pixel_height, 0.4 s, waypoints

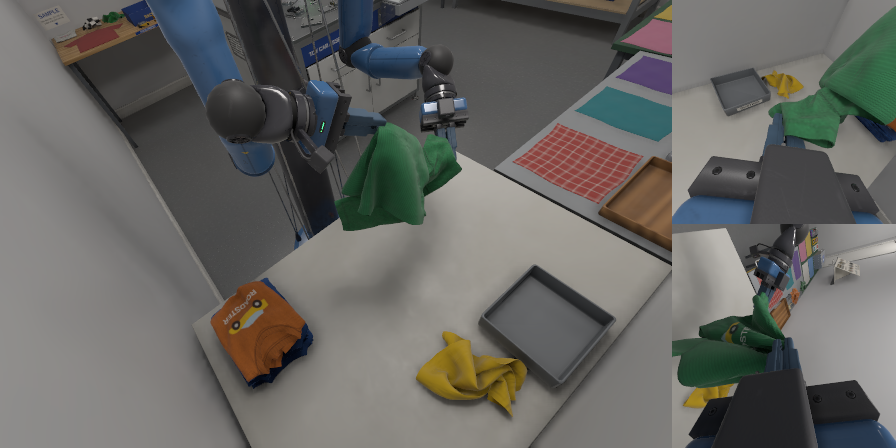R 11 326 458, 80 47 37, 43 -88 20, 4. L 165 503 548, -1 51 -86, -100 0 1, 7. Base. Camera 796, -13 78 61, 99 16 0

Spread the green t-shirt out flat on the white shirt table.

R367134455500500500502 L454138340500500500501 B500500500
